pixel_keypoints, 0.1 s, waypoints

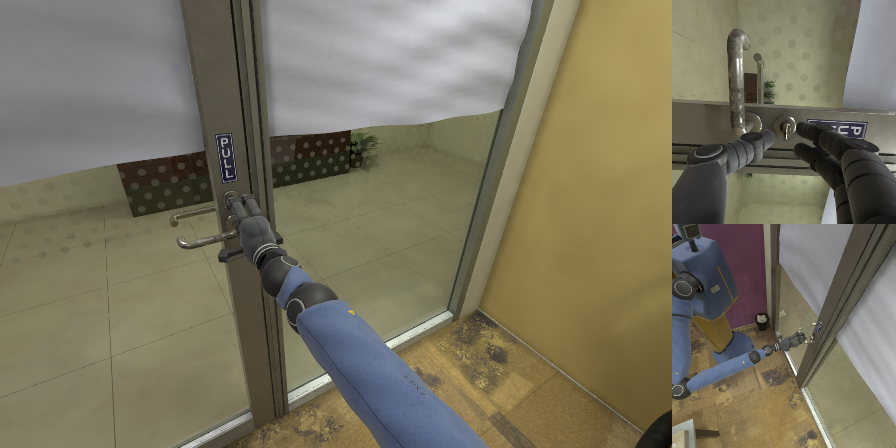R -234 -21 804, -52 -45 73, 4 -86 -51, 26, tips 0 -24 176, 15 24 177, -15 24 177. Camera 1465, 3 -86 -51

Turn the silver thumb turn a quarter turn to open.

R418511526402487520401468527t500508498i500492499m500492499
